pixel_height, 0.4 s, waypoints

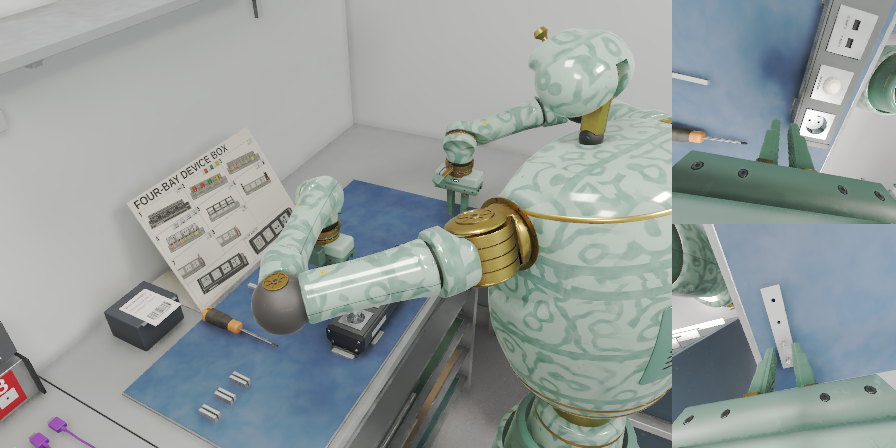R 253 846 1264, 0 100 0, -85 0 53, 22. L -74 779 928, 1 100 0, 85 -1 -52, 13. Base. Camera 904, -4 56 83, 100 8 0

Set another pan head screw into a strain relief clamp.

R456217037500500500500 L328281126502500500500 B500500500
